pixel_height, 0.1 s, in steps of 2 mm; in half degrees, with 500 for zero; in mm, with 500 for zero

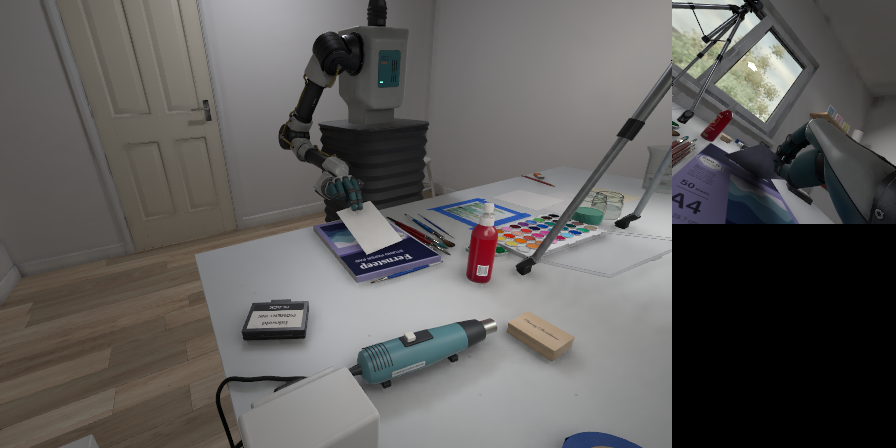R 41 286 783, 27 48 -83, 15 -88 -46, 0, tips 15 41 124, 24 52 125, 6 52 125, -10 43 56, -22 42 51. Camera 1108, -2 39 92, 100 4 0

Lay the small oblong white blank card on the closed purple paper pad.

R355214400507500502500t500509497i499495498m500495498r500500500l500500500
